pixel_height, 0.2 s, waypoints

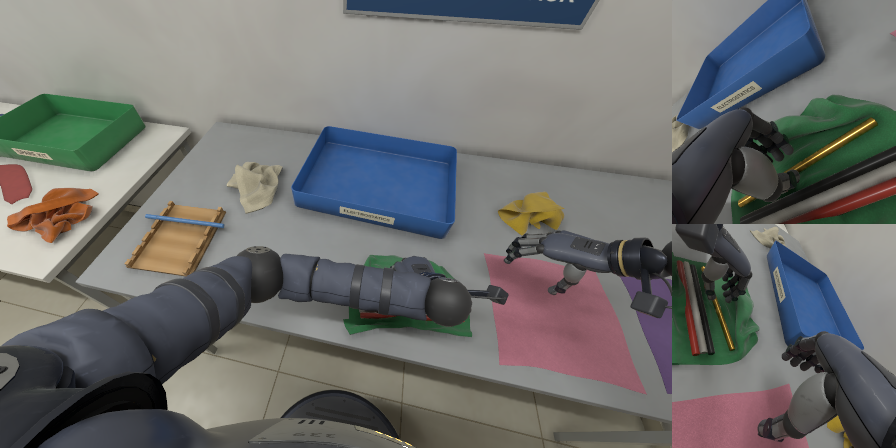R 408 509 267, -6 100 6, -68 -8 73, 80, tips 15 0 124, 21 94 125, 4 94 125, -12 95 121, -28 95 107. L 182 597 276, -1 100 3, 2 3 -100, 19, tips 15 -30 125, 21 -64 125, 4 -63 125, -13 -64 121, -28 -66 109. Base. Head 10 52. Camera 642, 0 79 61, 100 0 0

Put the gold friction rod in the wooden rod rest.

R531272133500500500501t500500500i500500500m500500500r500500500 L411289029500500500501t500500500i500500500m500500500r500500500l500500500 B500500500 E500500
